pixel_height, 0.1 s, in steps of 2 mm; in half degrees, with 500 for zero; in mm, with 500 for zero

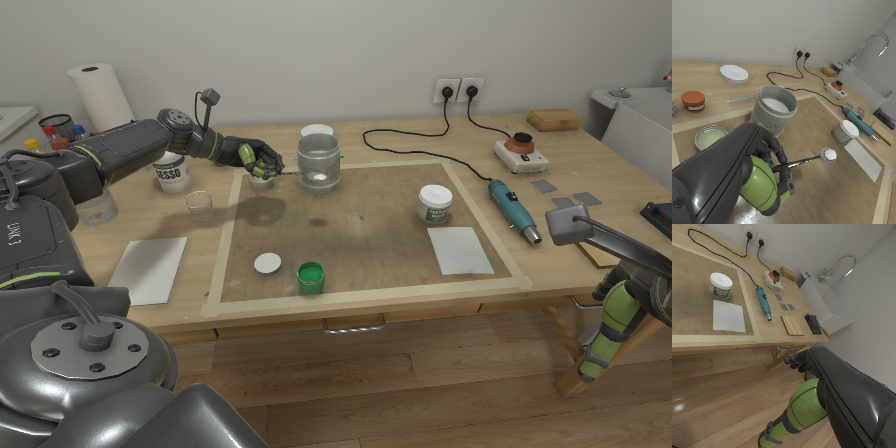R 293 335 194, 0 100 0, 63 0 78, 96, tips 15 -12 123, 21 106 124, 4 106 125, -13 107 122, -28 104 102. L -123 412 610, 74 55 -38, -32 -21 -93, 0, tips 18 -36 107, 19 -54 108, 7 -44 67, -10 -41 60, -22 -40 54. Camera 1316, 0 67 74, 100 0 0

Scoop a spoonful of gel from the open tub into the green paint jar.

R598328491500500500500 L277187447499514500501t500496498i500503499m500500500r500500500l501500501
